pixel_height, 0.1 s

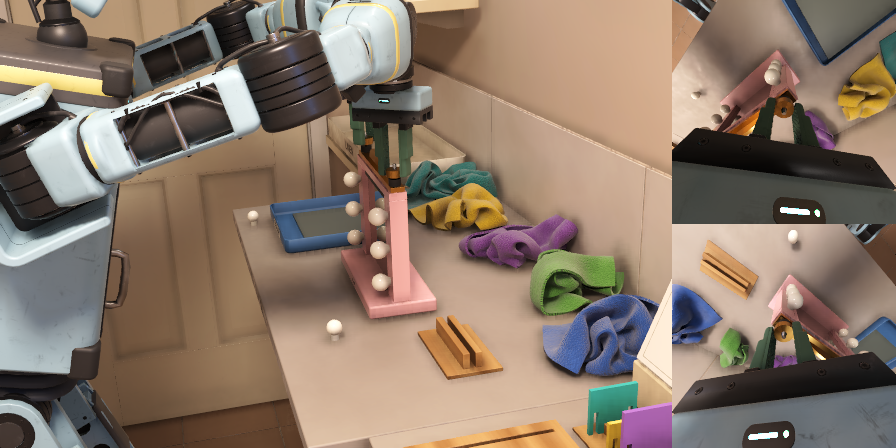R 67 346 1215, 0 100 0, -87 0 50, 24. L 30 346 1428, 1 100 -1, 66 0 75, 25. Base. Camera 586, -2 33 94, 100 6 0

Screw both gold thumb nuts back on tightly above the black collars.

R393168238500558500476 L364136238501555501475 B500500500
